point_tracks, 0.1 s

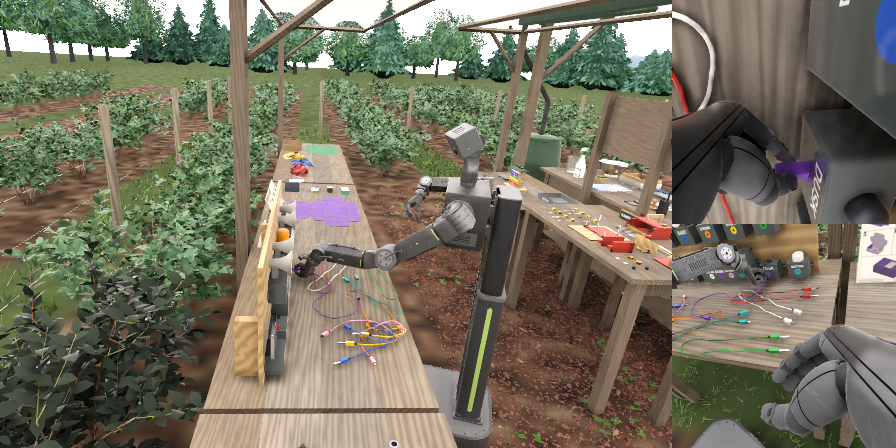R 408 -50 2233, 12 88 -46, -99 13 -1, 21, tips 12 23 105, 18 56 105, 3 57 105, -10 57 102, -23 58 92. L -182 204 1967, -72 -4 70, -14 -97 -20, 0, tips 7 -31 103, 14 -49 106, 5 -38 52, -8 -37 47, -18 -35 43. Base. Camera 1739, 5 -93 -35
0: (409.9, 193.4, 2.288)
1: (418.6, 212.8, 2.233)
2: (410.6, 213.8, 2.233)
3: (0.012, 0.023, 0.105)
4: (0.018, 0.056, 0.105)
5: (0.003, 0.057, 0.105)
6: (-0.010, 0.057, 0.102)
7: (-0.023, 0.058, 0.092)
10: (312.8, 271.4, 1.883)
11: (294.4, 266.1, 1.965)
12: (295.1, 270.4, 1.969)
13: (0.007, -0.031, 0.103)
14: (0.014, -0.049, 0.106)
15: (0.005, -0.038, 0.052)
16: (-0.008, -0.037, 0.047)
17: (-0.018, -0.035, 0.043)
base: (0.000, 0.000, 0.000)

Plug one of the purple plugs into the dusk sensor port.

0: (409.5, 193.4, 2.288)
1: (418.2, 212.8, 2.233)
2: (410.3, 213.8, 2.233)
3: (0.012, 0.022, 0.105)
10: (313.7, 271.7, 1.884)
11: (295.2, 266.5, 1.965)
12: (295.8, 270.7, 1.969)
13: (0.006, -0.031, 0.103)
14: (0.013, -0.049, 0.106)
16: (-0.008, -0.036, 0.047)
